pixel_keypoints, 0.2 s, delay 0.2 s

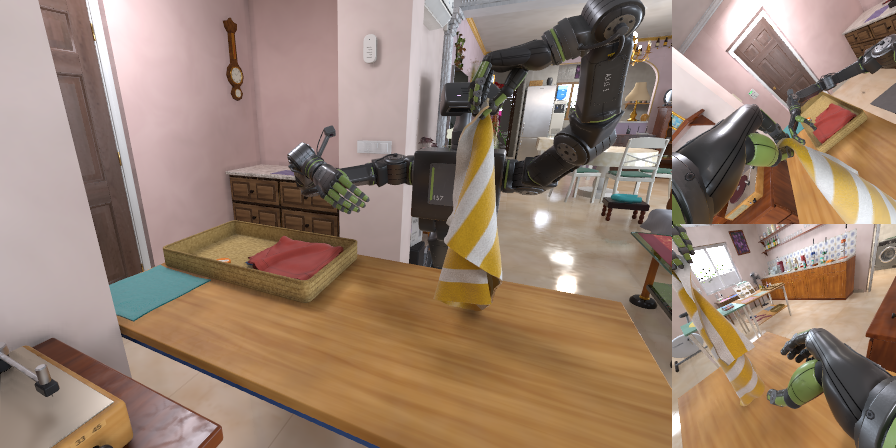R 66 -64 819, 82 58 4, -8 18 -98, 60, tips 15 9 125, 21 84 125, 4 84 125, -12 85 121, -28 87 109. L 285 -226 654, -37 81 46, 73 56 -39, 0, tips 14 -39 126, 21 -50 126, 8 -50 127, -13 -47 122, -27 -49 110. Base. Camera 1295, -1 -95 -31

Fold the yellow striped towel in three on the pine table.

R476437531522460510518470524t500500500i500501500m500500500r500500500l500500501 L680229497t505464483i498520491m497511494r500499500l500500500 B500500500
